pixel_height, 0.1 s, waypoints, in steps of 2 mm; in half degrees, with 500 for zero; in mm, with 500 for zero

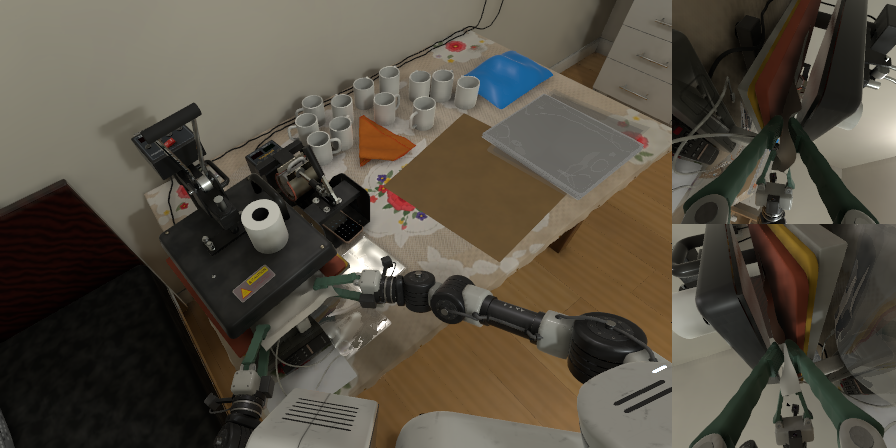R -135 883 461, -96 20 21, 18 98 -12, 1. L -264 882 347, 5 19 98, -10 -98 19, 4. Camera 1779, -9 80 59, 99 11 0

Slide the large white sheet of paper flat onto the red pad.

R319285448500500501499 L263332448500500500509
